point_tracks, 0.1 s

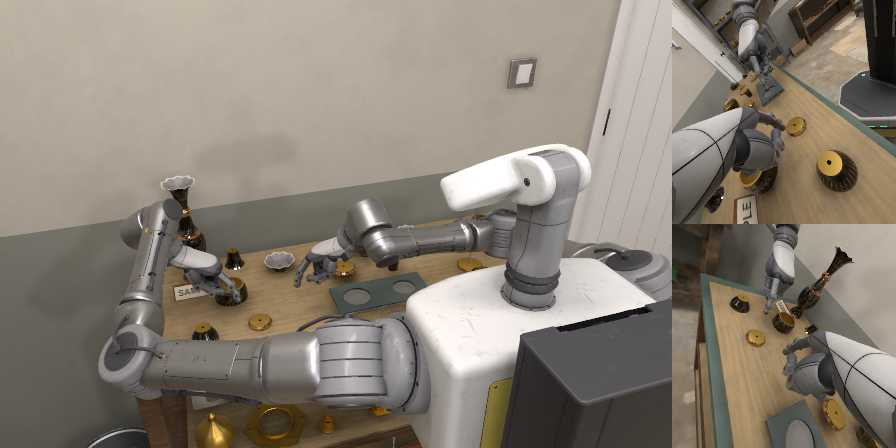R -26 152 1187, 3 88 48, -86 -22 46, 0, tips 27 84 102, 31 119 131, 6 44 69, -11 41 63. L -302 181 1202, 3 87 49, -97 14 -19, 0, tips 27 -85 102, 32 -119 131, 6 -43 71, -11 -41 63. Base. Camera 1593, -3 -88 -48
0: (321.6, 243.9, 1.130)
1: (327.4, 288.9, 1.182)
2: (320.2, 286.5, 1.192)
3: (0.027, 0.084, 0.102)
4: (0.031, 0.119, 0.131)
5: (0.006, 0.044, 0.069)
6: (-0.011, 0.041, 0.063)
10: (199.8, 256.8, 1.143)
11: (203.7, 299.9, 1.200)
12: (212.3, 298.4, 1.203)
13: (0.027, -0.085, 0.102)
14: (0.032, -0.119, 0.131)
15: (0.006, -0.043, 0.071)
16: (-0.011, -0.041, 0.063)
base: (0.000, 0.000, 0.000)

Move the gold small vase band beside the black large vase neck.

0: (306.3, 254.7, 1.114)
1: (312.5, 299.6, 1.168)
2: (305.6, 296.8, 1.178)
3: (0.027, 0.083, 0.103)
4: (0.031, 0.120, 0.131)
10: (199.7, 262.9, 1.149)
11: (203.1, 305.6, 1.206)
12: (211.6, 304.2, 1.209)
13: (0.028, -0.086, 0.102)
14: (0.031, -0.119, 0.131)
15: (0.006, -0.043, 0.069)
